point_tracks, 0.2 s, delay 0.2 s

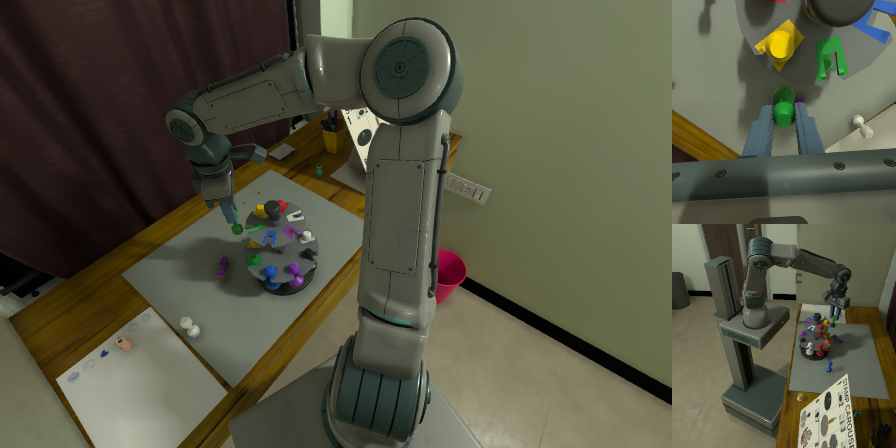R -226 -24 673, 1 66 75, 22 73 -64, 20. Base. Camera 696, 0 -66 -75
0: (213.7, 167.9, 0.582)
1: (230.4, 205.2, 0.686)
2: (230.4, 218.5, 0.660)
base: (0.000, 0.000, 0.000)

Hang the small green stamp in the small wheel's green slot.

0: (213.0, 179.1, 0.540)
1: (229.5, 218.6, 0.641)
2: (232.5, 230.8, 0.619)
